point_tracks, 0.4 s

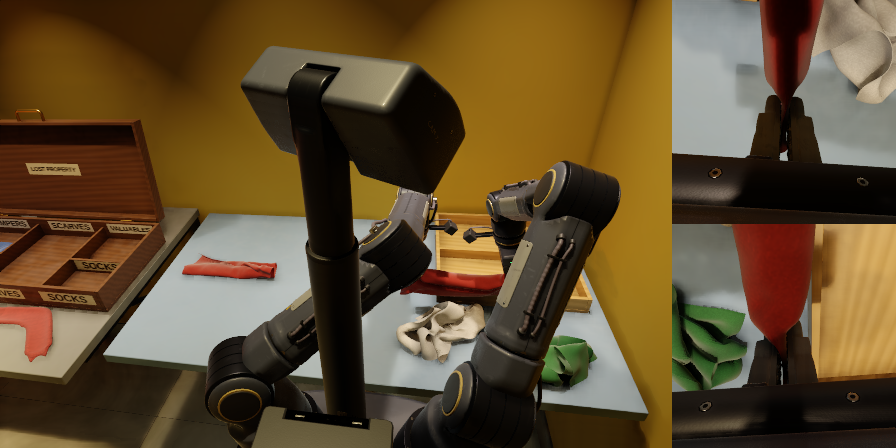R 431 139 1053, 26 82 51, 17 -56 81, 4. L 191 128 1096, 6 83 56, -17 56 -81, 5. Base. Camera 1634, -7 -83 -56
0: (508.7, 240.7, 0.992)
1: (512.4, 283.3, 1.043)
2: (510.8, 276.5, 1.063)
10: (412.1, 235.0, 1.029)
11: (410.2, 276.7, 1.086)
12: (410.5, 270.3, 1.106)
base: (0.000, 0.000, 0.000)

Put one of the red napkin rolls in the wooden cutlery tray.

0: (508.5, 240.6, 0.991)
1: (512.2, 283.1, 1.043)
2: (510.7, 276.5, 1.063)
10: (411.8, 234.9, 1.029)
11: (410.0, 276.6, 1.086)
12: (410.3, 270.2, 1.106)
base: (0.000, -0.009, 0.000)
